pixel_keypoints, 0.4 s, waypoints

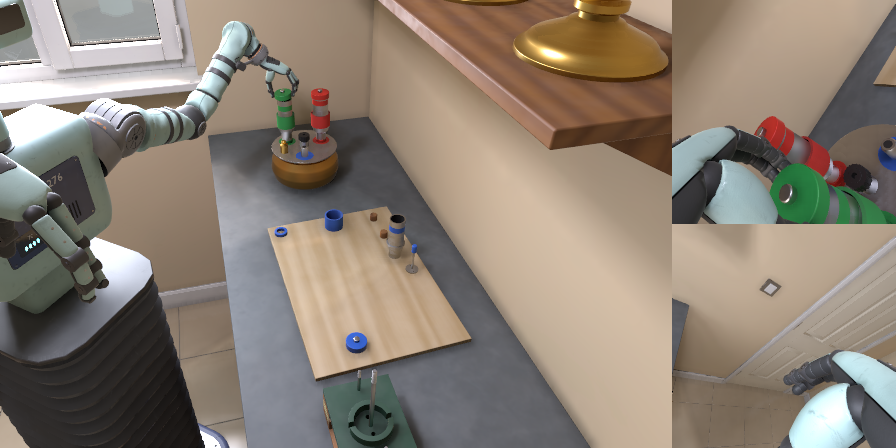R -236 33 423, 0 79 62, 91 26 -33, 81, tips 13 -10 103, 18 89 104, 3 90 105. L -158 -390 1535, 8 74 67, -100 10 1, 44, tips 14 -11 104, 20 -68 105, 6 -67 105. Base. Camera 920, 0 -79 -62

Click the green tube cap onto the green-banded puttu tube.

R153363499170534500258585500 L438250500439308504455304502t501486498i499508499m500507498 B500500500
